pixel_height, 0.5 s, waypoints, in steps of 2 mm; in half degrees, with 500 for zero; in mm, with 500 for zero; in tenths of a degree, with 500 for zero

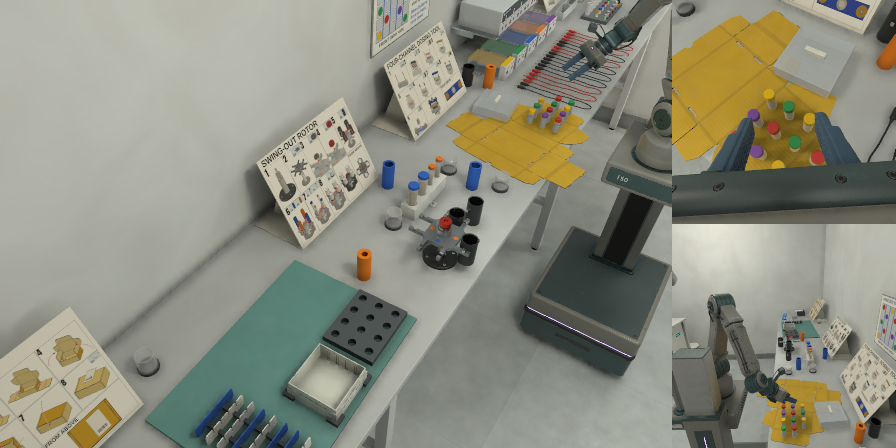R 827 1081 1920, -71 71 -3, -4 -1 100, 59. Base. Camera 2083, -1 69 72, 100 1 0

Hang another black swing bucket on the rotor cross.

R515060487496562481500 B500500500
